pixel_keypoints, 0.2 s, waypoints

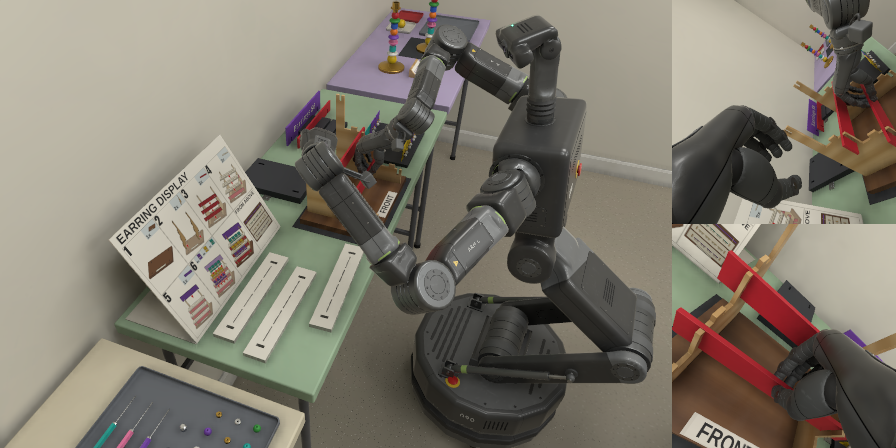R 88 -143 1475, -4 72 69, -95 -25 21, 0, tips 16 41 123, 21 57 125, 4 57 125, -12 57 121, -27 53 109. L -43 -139 1201, -26 29 92, -23 91 -35, 30, tips 15 -24 125, 21 -69 125, 4 -69 125, -12 -69 121, -28 -72 109. Base. Camera 977, 0 -75 -66

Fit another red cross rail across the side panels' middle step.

R534368503533424503529422502t503521490i499487494m500495498r499499499l500500500 L493372500477421500483392500t500500500i500500500m500500500r500500500l500500500 B500501500
